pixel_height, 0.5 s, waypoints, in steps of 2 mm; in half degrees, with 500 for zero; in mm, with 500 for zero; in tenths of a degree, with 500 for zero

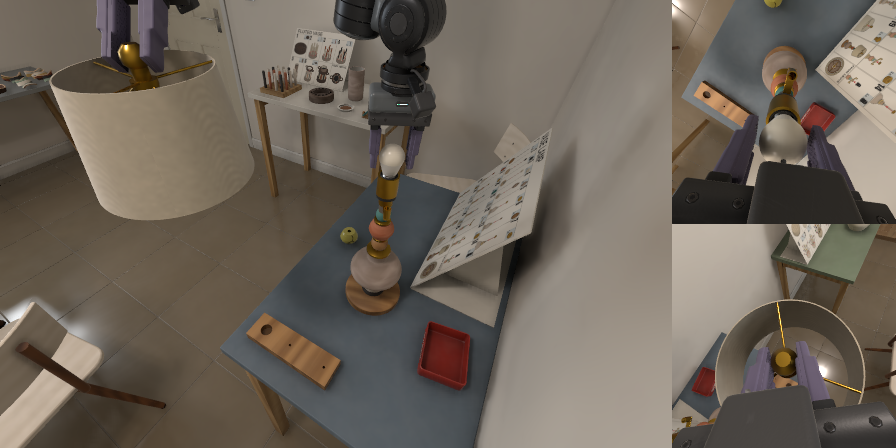R -210 85 349, 4 69 -72, -100 -1 -6, 26. L 100 280 470, 0 100 1, 100 0 -6, 53. Base. Camera 1428, 0 68 73, 100 0 0

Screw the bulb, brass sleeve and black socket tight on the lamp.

R133053672500500500489 L391158574500500500482 B500500500
